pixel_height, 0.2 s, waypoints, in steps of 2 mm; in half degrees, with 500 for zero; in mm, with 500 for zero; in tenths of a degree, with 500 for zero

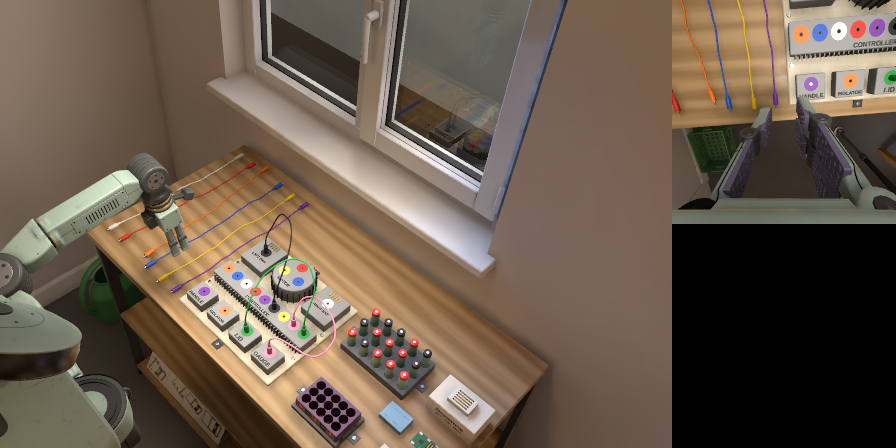R -348 1191 1083, 10 99 7, 65 -1 -76, 28. Base. Camera 2170, 3 71 70, 100 -4 0

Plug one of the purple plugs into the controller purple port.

R175255458496495506500 B500500500
